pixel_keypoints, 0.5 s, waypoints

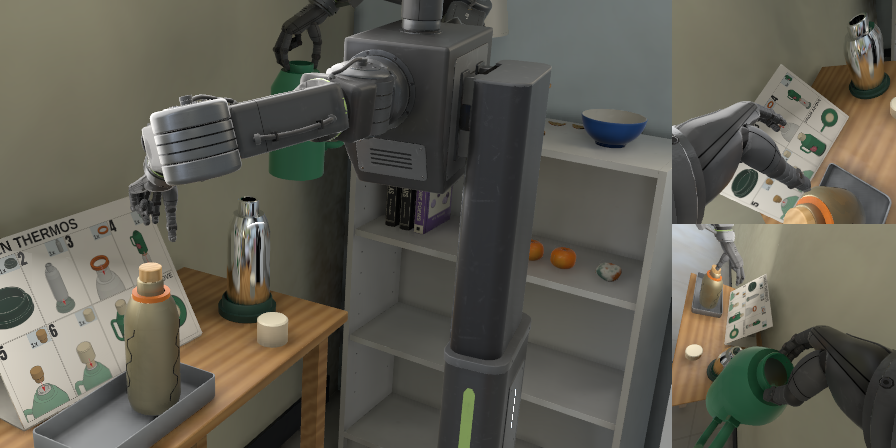R -73 -320 1788, -3 94 34, -93 9 -35, 45, tips 13 9 105, 20 67 105, 5 66 105, -9 36 47, -18 35 43. L -290 4 1486, -3 94 35, 55 31 -77, 76, tips 13 5 105, 20 -83 106, 5 -83 105, -8 -34 55, -18 -33 50. Base. Camera 828, 4 -94 -35

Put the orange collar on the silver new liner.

R464167499475259498451259501t504541486i498478495m499479492r500499500l500500500 L312426446329551445301520449t500500500i500499500m500500500r500500500l500500500 B500500500
